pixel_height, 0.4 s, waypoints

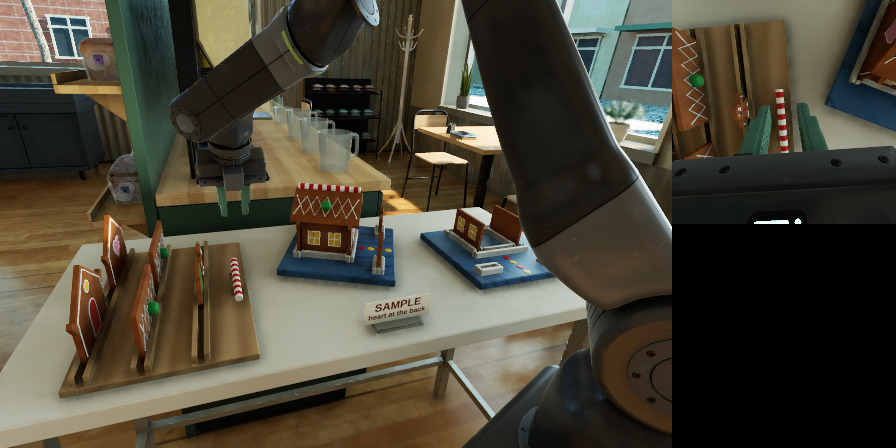R -184 267 658, -10 94 33, 95 -1 31, 27. Base. Camera 429, 1 41 91, 100 -4 0

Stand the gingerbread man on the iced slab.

R195226129512500504500 B500500500
